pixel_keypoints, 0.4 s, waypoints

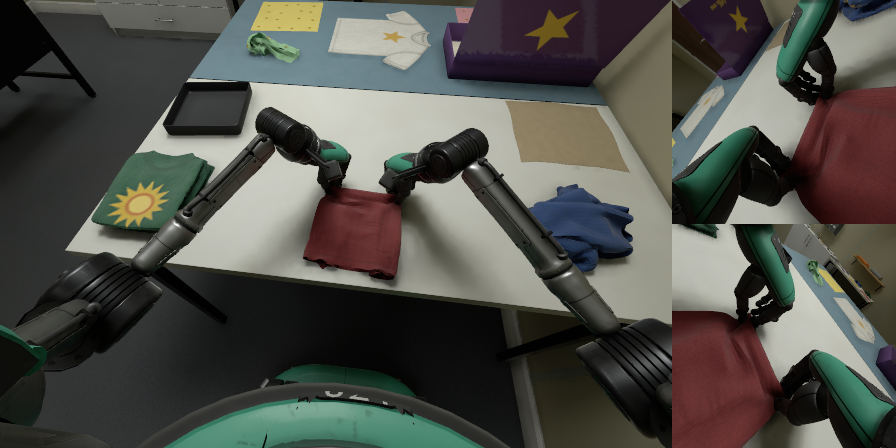R 130 -59 624, 4 59 81, -40 -73 55, 3, tips 14 37 125, 18 56 126, 3 53 127, -13 47 122, -27 49 109. L -7 -85 643, -3 57 82, -72 56 -41, 3, tips 15 -33 124, 22 -51 126, 4 -51 125, -13 -47 122, -28 -49 109. Base. Head 6 51. Camera 1296, -1 -54 -84

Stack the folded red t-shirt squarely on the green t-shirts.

R571388447561457466558448459t506532485i501481492m502487493r500500500l500501500 L491371449491438465497433459t504466486i497520491m501509496r500499500l500499500 B500500500
